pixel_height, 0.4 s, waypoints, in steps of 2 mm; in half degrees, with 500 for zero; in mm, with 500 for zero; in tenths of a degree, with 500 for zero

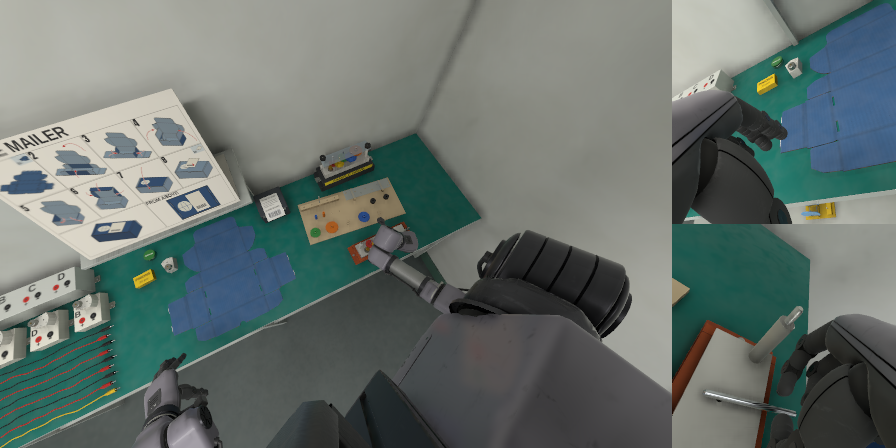R 266 893 260, 0 100 0, 98 0 22, 6, tips 15 32 108, 22 61 110, 5 43 74, -11 40 66, -27 37 59. L -397 723 -166, 0 100 0, 74 0 -67, 96, tips 15 12 123, 26 -105 124, 5 -106 125, -16 -106 122, -40 -102 103. Base. Camera 1729, 0 93 36, 100 0 0

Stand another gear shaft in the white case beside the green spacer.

R405238459500491500499t500500500i500499500m500500500r500500500l500500500 L190375503
